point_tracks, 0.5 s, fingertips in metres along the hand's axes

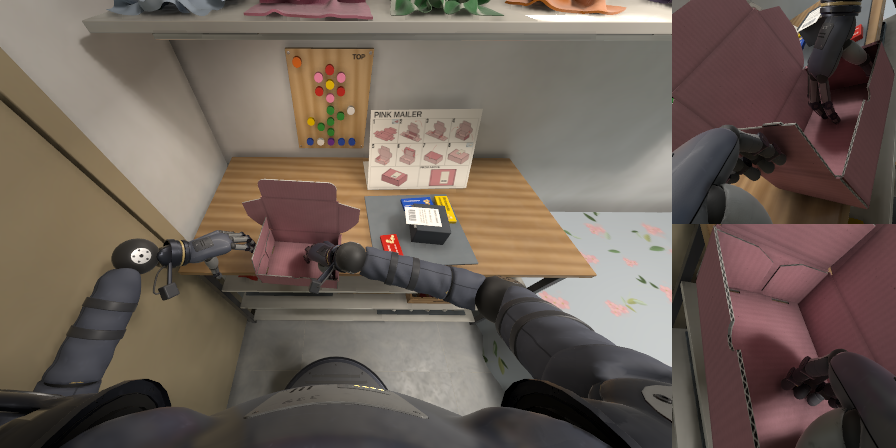R -53 143 711, -1 59 80, -72 -56 40, 81, tips 15 -1 125, 21 95 126, 4 95 125, -12 96 122, -28 97 106. L -275 103 630, 19 47 86, -77 62 -17, 96, tips 15 17 121, 20 -97 125, 4 -98 126, -12 -97 121, -27 -98 106. Base. Head 0 53. Camera 1449, 0 -61 -79
0: (316.4, 249.2, 0.615)
1: (329.7, 278.7, 0.691)
2: (307.7, 258.1, 0.732)
3 thumb: (0.015, -0.001, 0.125)
4 index: (0.021, 0.095, 0.126)
5 middle: (0.004, 0.095, 0.125)
6 ring: (-0.012, 0.096, 0.122)
7 little: (-0.028, 0.097, 0.106)
10: (208.4, 242.6, 0.526)
11: (219.6, 273.1, 0.620)
12: (254.4, 246.5, 0.639)
13 thumb: (0.015, 0.017, 0.121)
14 index: (0.020, -0.097, 0.125)
15 middle: (0.004, -0.098, 0.126)
16 ring: (-0.012, -0.097, 0.121)
17 little: (-0.027, -0.098, 0.106)
base: (0.000, 0.000, 0.000)
head: (0.000, 0.919)

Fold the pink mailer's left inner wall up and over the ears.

0: (317.2, 250.4, 0.619)
1: (330.5, 279.8, 0.695)
2: (308.5, 259.2, 0.736)
3 thumb: (0.016, -0.001, 0.125)
6 ring: (-0.012, 0.095, 0.122)
10: (207.5, 237.1, 0.537)
11: (227.3, 262.3, 0.637)
12: (252.6, 247.1, 0.636)
13 thumb: (0.015, -0.006, 0.125)
14 index: (0.021, -0.083, 0.125)
15 middle: (0.004, -0.084, 0.125)
16 ring: (-0.012, -0.085, 0.121)
17 little: (-0.028, -0.087, 0.109)
